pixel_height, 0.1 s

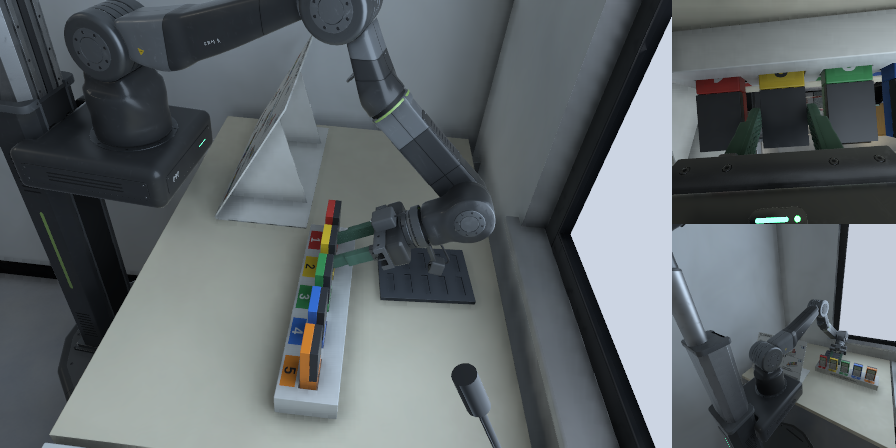R 37 585 637, -88 47 9, -10 0 -99, 49. Base. Camera 675, 3 64 77, 100 -5 0

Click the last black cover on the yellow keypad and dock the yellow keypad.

R338248089500500500510
